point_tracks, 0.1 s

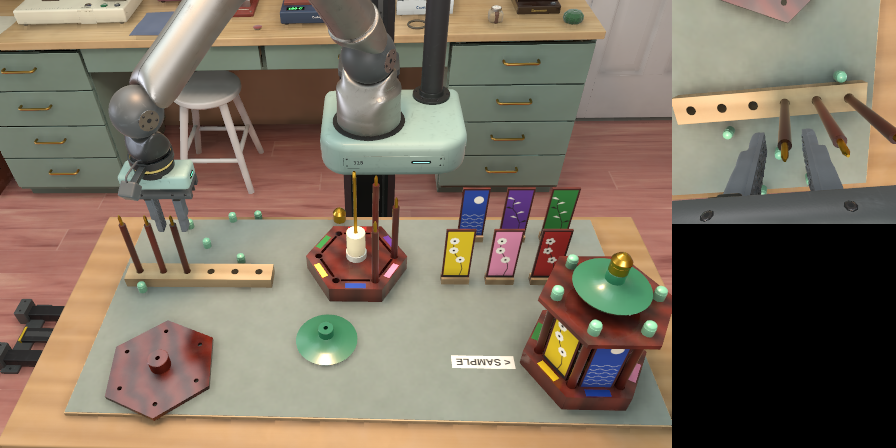R -282 -1 1008, 5 73 68, -100 0 6, 30. Camera 820, -4 -74 -67
0: (153.9, 166.8, 0.926)
1: (186.0, 222.2, 1.006)
2: (157.5, 222.4, 1.010)

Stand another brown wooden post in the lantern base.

0: (156.2, 173.7, 0.936)
1: (187.7, 228.2, 1.016)
2: (159.5, 228.3, 1.019)
